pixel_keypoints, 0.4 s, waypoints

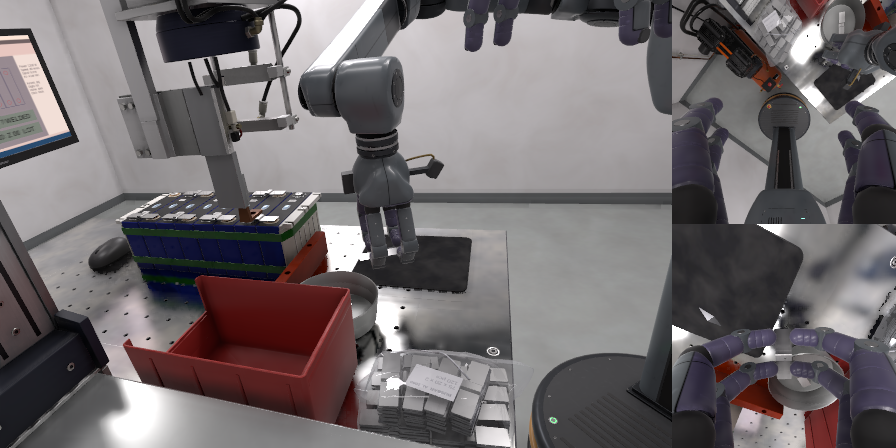R 84 52 662, 13 87 47, 11 45 -88, 14, tips 22 -17 155, 22 16 156, -22 16 156, -22 -17 156. L 215 -192 396, 13 90 42, -43 -33 84, 151, tips 22 88 176, 22 -88 176, -22 -88 176, -22 88 176. Camera 415, -13 -90 -42

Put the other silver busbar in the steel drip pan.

R506476441509571443515581464t500504497i500493496m500492496r500508496 L729078502
